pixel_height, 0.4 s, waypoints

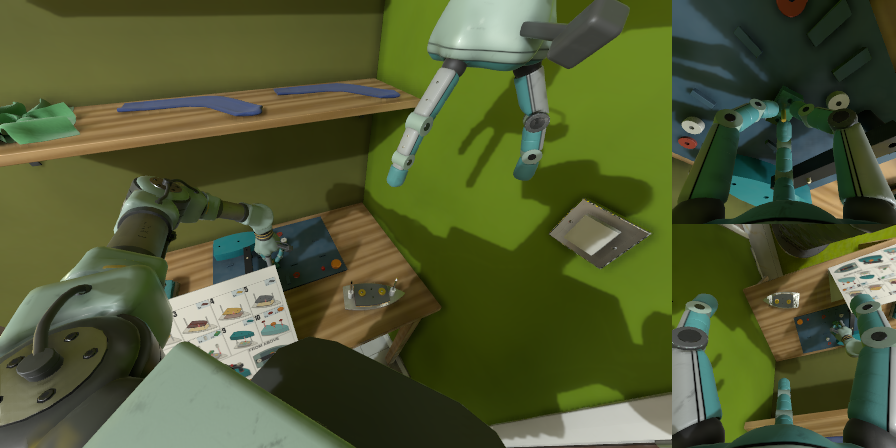R 131 127 251, 0 100 0, -91 0 42, 142, tips 0 -82 147, 71 41 147, -71 41 147. L -243 708 517, -1 100 0, 16 0 -99, 16, tips 0 16 146, 14 -7 147, -14 -8 147. Base. Camera 746, 0 70 72, 100 0 0

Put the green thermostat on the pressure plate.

R445152619500500500500 L272260038500500500489t500494500i495502500m505503500 B500500500
